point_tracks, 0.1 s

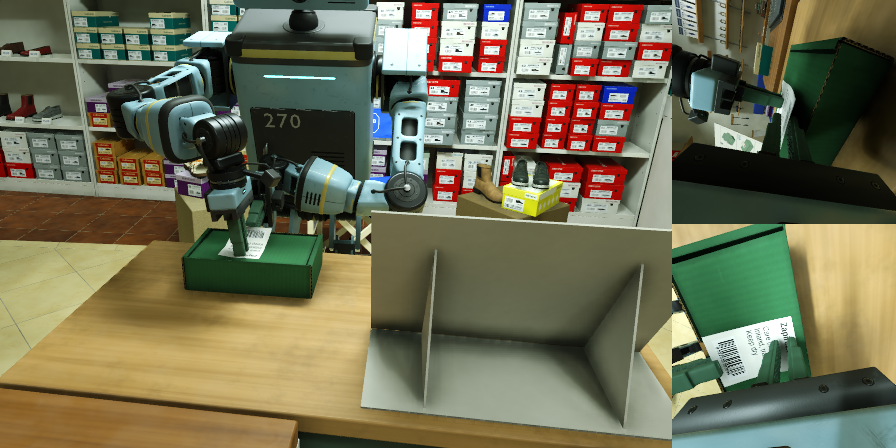R -175 43 994, 11 93 35, -10 36 -93, 11. L -167 3 1079, -10 58 -81, 0 81 58, 10. Base. Camera 494, 2 -93 -37
0: (228.5, 184.2, 0.952)
1: (242.0, 243.1, 1.009)
2: (237.6, 249.9, 0.980)
10: (263.6, 192.6, 1.177)
11: (252.0, 230.5, 1.088)
12: (250.7, 218.3, 1.071)
base: (0.000, 0.000, 0.000)

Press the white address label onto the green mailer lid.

0: (228.8, 184.2, 0.952)
1: (242.7, 242.9, 1.009)
2: (238.2, 249.9, 0.980)
10: (265.6, 188.1, 1.189)
11: (254.2, 225.3, 1.101)
12: (252.9, 213.1, 1.083)
